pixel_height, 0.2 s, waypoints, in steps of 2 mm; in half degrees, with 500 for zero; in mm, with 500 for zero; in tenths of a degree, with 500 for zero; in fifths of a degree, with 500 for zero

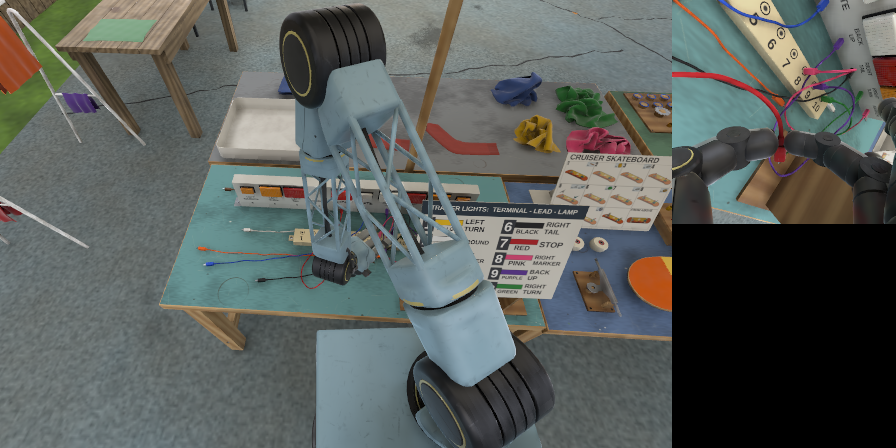R 94 908 482, 36 78 52, 61 -61 50, 4, tips 0 -17 158, 30 95 176, 0 10 161, -30 94 176. Base. Head -2 57. Camera 1909, 0 83 55, 100 0 0

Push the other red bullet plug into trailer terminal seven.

R365241516527525514496t500510495i500500500m500484491r500500500 B500500500 E500500
